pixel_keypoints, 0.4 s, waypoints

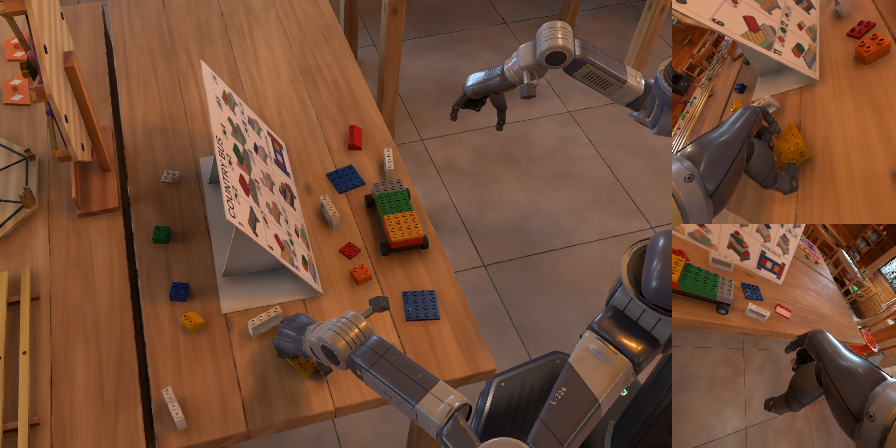R 297 -218 1504, 0 64 77, -95 -24 20, 55, tips 15 -1 124, 15 94 125, 6 44 74, -10 40 66, -22 39 59. L -51 233 1269, 0 64 77, 68 56 -47, 33, tips 15 -12 112, 16 -77 107, 6 -44 66, -10 -42 59, -22 -40 53. Base. Camera 1129, 0 -64 -77

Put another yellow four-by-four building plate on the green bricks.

R648277500658350500620338501t500500500i500500500m500500500r500500500l500500500 L467637497477702500464682495t501490499i501509498m500499497r499499497l500499498 B500500500
